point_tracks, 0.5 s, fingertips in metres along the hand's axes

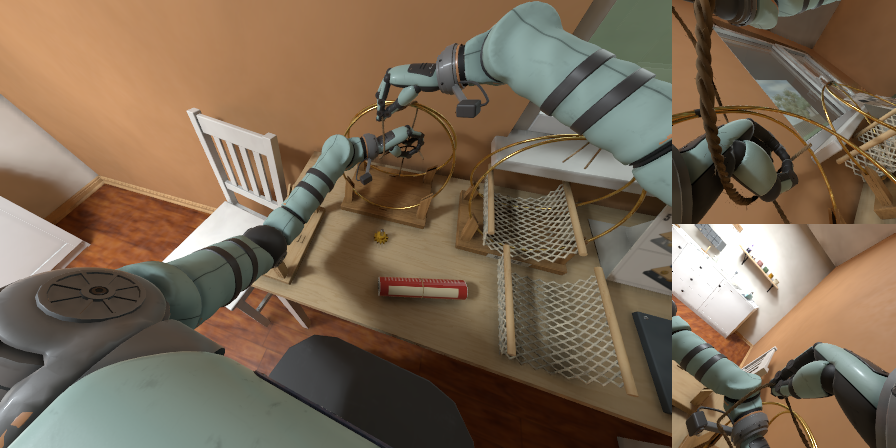R 89 -208 449, -32 38 87, -82 -57 -5, 0, tips 12 38 105, 20 41 105, 3 39 105. L 210 -190 598, 85 19 50, -49 63 59, 0, tips 15 -33 91, 16 -43 92, 5 -38 53. Base. Head 24 49. Camera 1353, -5 -56 -83
0: (422.0, 49.8, 0.344)
1: (386.1, 117.0, 0.449)
2: (377.5, 110.8, 0.448)
3 thumb: (0.012, 0.038, 0.105)
4 index: (0.020, 0.041, 0.105)
5 middle: (0.003, 0.039, 0.105)
10: (382.5, 129.7, 0.538)
11: (415.1, 151.4, 0.604)
12: (420.6, 144.9, 0.592)
13 thumb: (0.015, -0.033, 0.091)
14 index: (0.016, -0.043, 0.092)
15 middle: (0.005, -0.038, 0.053)
base: (0.000, 0.000, 0.000)
head: (0.416, 0.851)

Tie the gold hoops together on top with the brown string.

0: (422.4, 49.9, 0.344)
1: (386.3, 116.8, 0.449)
2: (377.7, 110.6, 0.448)
3 thumb: (0.014, 0.048, 0.102)
4 index: (0.017, 0.034, 0.102)
5 middle: (0.004, 0.036, 0.104)
10: (388.9, 129.8, 0.540)
11: (420.4, 150.6, 0.607)
12: (426.4, 144.7, 0.594)
13 thumb: (0.016, -0.040, 0.087)
14 index: (0.018, -0.036, 0.088)
